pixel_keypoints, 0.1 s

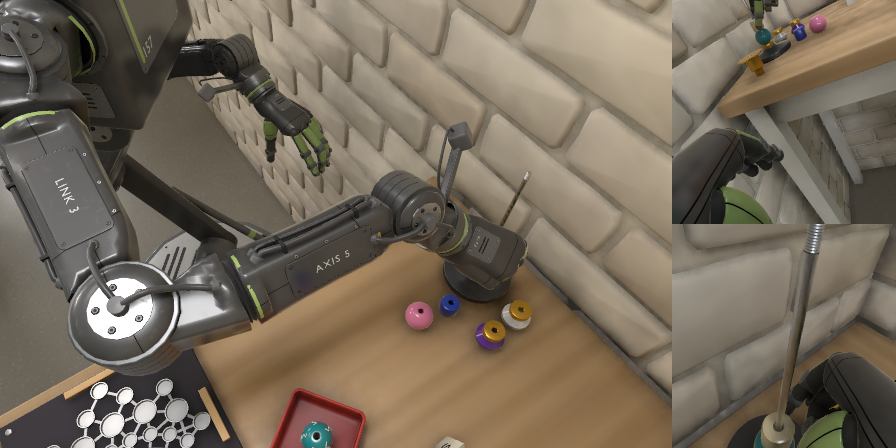R 219 35 670, 22 14 97, 88 40 -26, 22, tips 15 21 124, 15 73 125, 7 44 68, -10 40 60, -22 40 54. L -84 -120 918, 12 78 61, -82 -27 50, 96, tips 15 12 123, 21 -106 124, 4 -106 125, -13 -107 122, -28 -104 102. Base. Camera 1553, 1 -56 -83

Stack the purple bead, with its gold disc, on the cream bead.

R660523493635526495666546494t500499500i500500500m500500505r500500502l501499505 L445322500434399500480417500 B500500500
